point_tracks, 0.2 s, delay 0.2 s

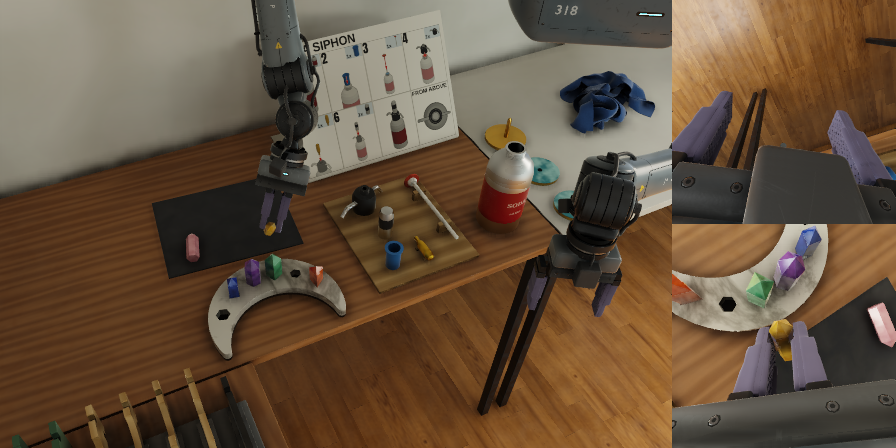R -125 -2 1245, -26 92 29, -96 -23 -13, 19. L 371 127 1042, -4 77 64, -99 -10 6, 94. Base. Camera 1781, 0 -69 -72
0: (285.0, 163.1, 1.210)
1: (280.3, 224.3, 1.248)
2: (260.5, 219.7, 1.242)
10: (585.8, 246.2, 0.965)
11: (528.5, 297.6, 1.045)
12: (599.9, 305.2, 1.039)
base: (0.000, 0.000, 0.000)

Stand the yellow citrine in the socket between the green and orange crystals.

0: (306.8, 182.1, 1.231)
1: (300.0, 244.7, 1.214)
2: (285.5, 241.6, 1.217)
10: (585.8, 246.2, 0.965)
11: (528.6, 297.6, 1.045)
12: (600.0, 305.2, 1.039)
